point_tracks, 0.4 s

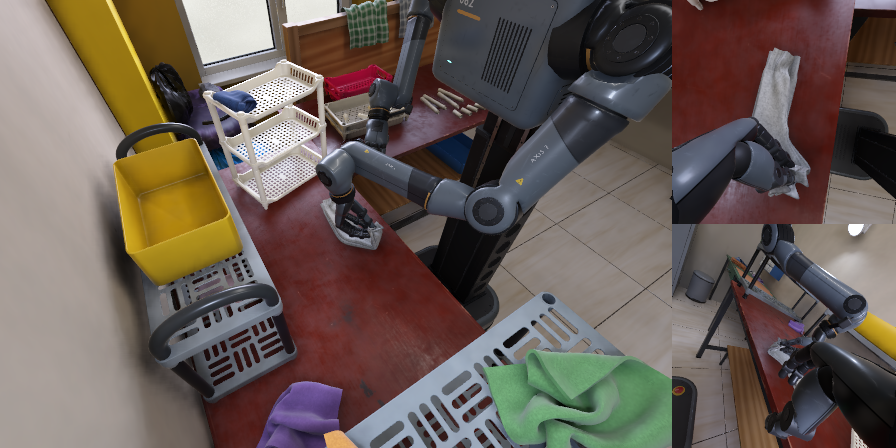R 131 -182 1028, -2 83 56, -22 55 -81, 52, tips 17 13 124, 27 81 125, 6 81 125, -16 81 121. L 91 7 916, 78 53 33, 58 -42 -70, 0, tips 16 -38 125, 24 -53 126, 6 -53 125, -13 -47 121. Base. Camera 743, -3 -66 -75
0: (380.7, 126.8, 0.960)
1: (378.2, 160.3, 1.057)
2: (375.5, 169.6, 0.999)
3: (0.017, 0.013, 0.124)
4: (0.027, 0.081, 0.125)
5: (0.006, 0.081, 0.125)
6: (-0.016, 0.081, 0.121)
10: (334.0, 201.8, 0.877)
11: (370.0, 224.2, 0.909)
12: (365.3, 227.1, 0.923)
13: (0.016, -0.038, 0.125)
14: (0.024, -0.053, 0.126)
15: (0.006, -0.053, 0.125)
16: (-0.013, -0.047, 0.121)
base: (0.000, 0.000, 0.000)

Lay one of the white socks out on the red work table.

0: (380.6, 126.9, 0.961)
1: (378.1, 160.4, 1.057)
2: (375.4, 169.7, 0.999)
3: (0.016, 0.012, 0.124)
4: (0.026, 0.081, 0.125)
5: (0.006, 0.081, 0.124)
6: (-0.016, 0.081, 0.122)
10: (338.2, 197.1, 0.860)
11: (373.3, 222.9, 0.902)
12: (352.8, 228.8, 0.941)
13: (0.017, -0.010, 0.124)
14: (0.027, -0.081, 0.125)
15: (0.006, -0.080, 0.125)
16: (-0.016, -0.081, 0.122)
